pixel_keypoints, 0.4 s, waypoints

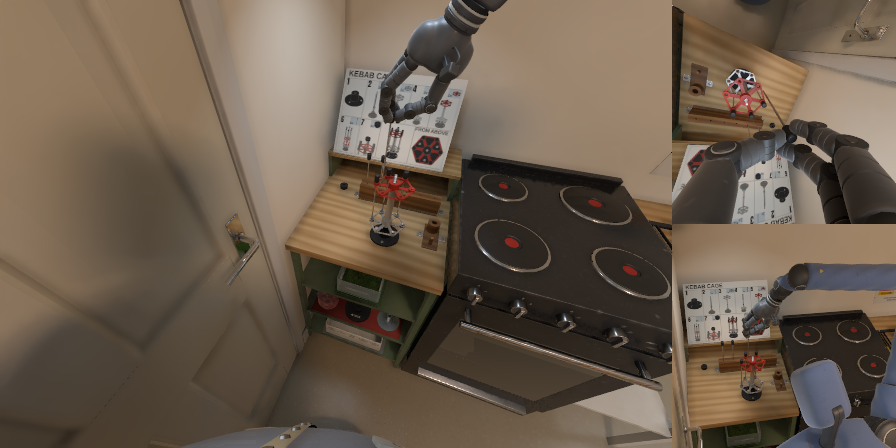R 131 -239 550, -35 43 83, -93 -26 -25, 0, tips 0 -8 175, 15 16 178, -15 0 174. Base. Camera 655, 0 -70 -71

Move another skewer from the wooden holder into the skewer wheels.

R597274532564351526557346527t500525486i500470485m500486492
